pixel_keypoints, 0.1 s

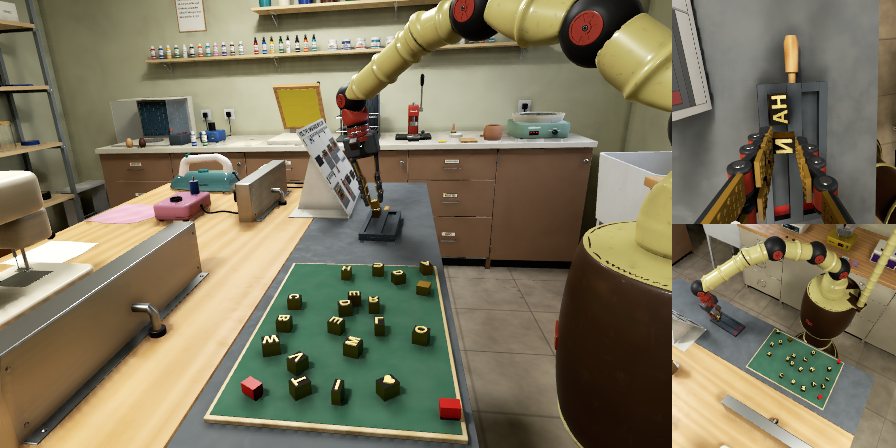R 106 -79 1229, 24 94 26, 95 -16 -27, 23. Base. Camera 400, -4 -95 -32

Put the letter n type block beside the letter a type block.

R527401501530463500541460502 B500500500
